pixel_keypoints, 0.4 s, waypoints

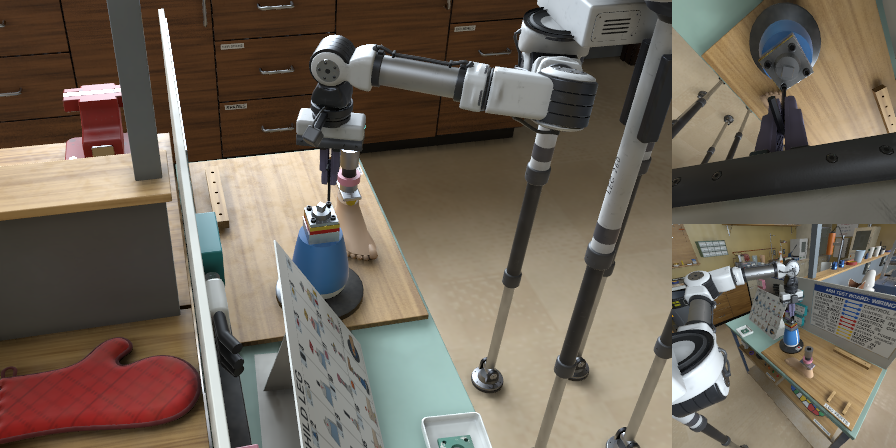R -11 -84 1389, -3 78 63, -99 -11 8, 4. Base. Camera 1865, 3 -79 -62

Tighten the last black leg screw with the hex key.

R495340501496426505489431497
